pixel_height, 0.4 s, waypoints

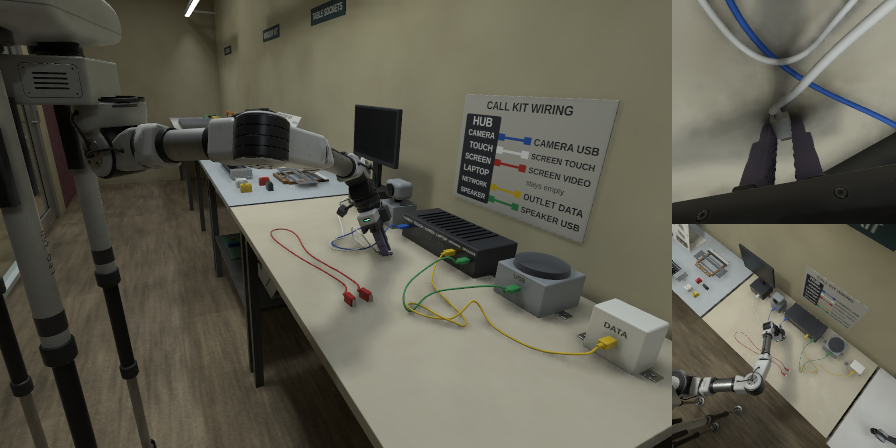R 141 410 938, 39 91 -11, 29 -1 96, 16. Base. Camera 425, 1 34 94, 100 -2 0

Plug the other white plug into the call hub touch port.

R381247016500525500484 B500500500
